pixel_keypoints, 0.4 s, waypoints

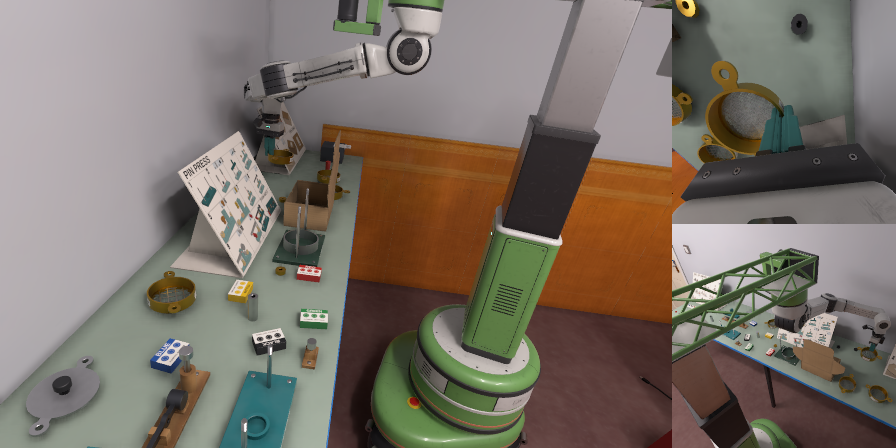R -265 -285 1559, -11 89 44, -97 -20 16, 4. Base. Camera 586, 10 -89 -44

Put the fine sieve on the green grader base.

R433322444434371446431370445 B500500500
